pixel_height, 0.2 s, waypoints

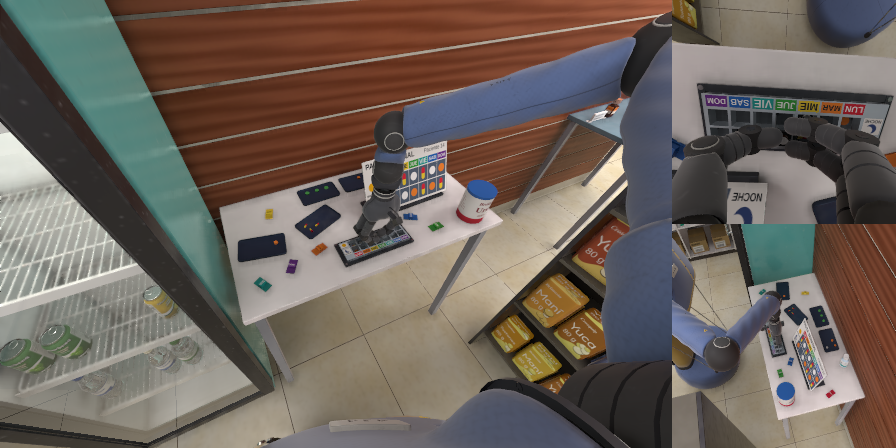R 127 666 551, 0 100 0, -92 0 -40, 2, tips 0 -13 158, 15 9 160, -15 12 160. Base. Camera 686, 0 74 67, 100 0 0

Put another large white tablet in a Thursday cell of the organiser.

R376236020500500500504t500497500i500503500m500502500 B500500500
